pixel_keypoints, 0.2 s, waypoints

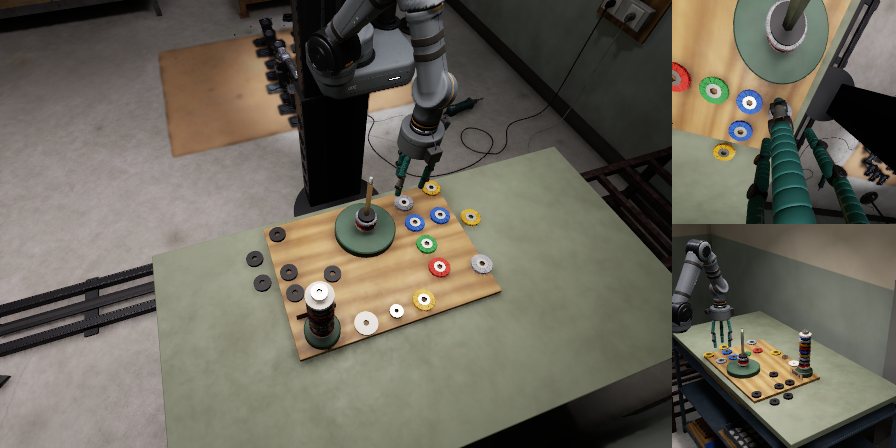R 191 -113 1025, -4 55 83, -99 -12 3, 67. Base. Camera 914, 0 -56 -83

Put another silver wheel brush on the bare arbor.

R576403543585450537554446539
